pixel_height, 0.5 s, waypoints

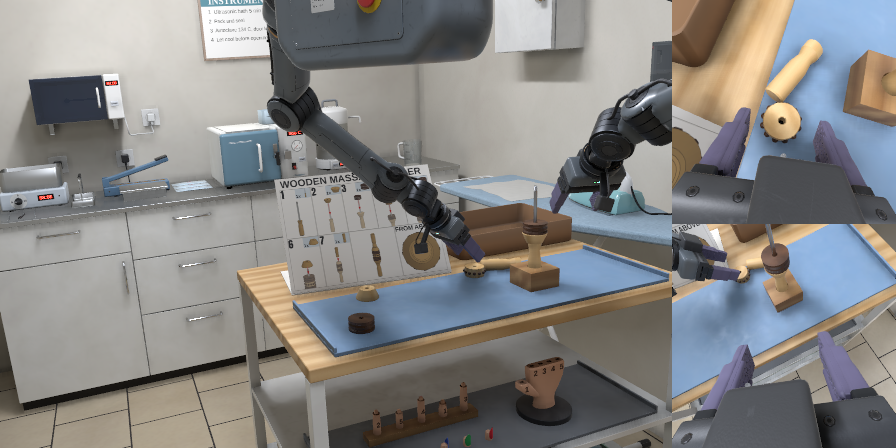R 446 283 1164, -3 71 70, 100 0 4, 68. L 298 461 1459, 59 74 31, 46 0 -89, 68. Base. Camera 536, -2 25 97, 100 6 0

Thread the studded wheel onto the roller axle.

R575202253 L474265032500500500497 B500500500
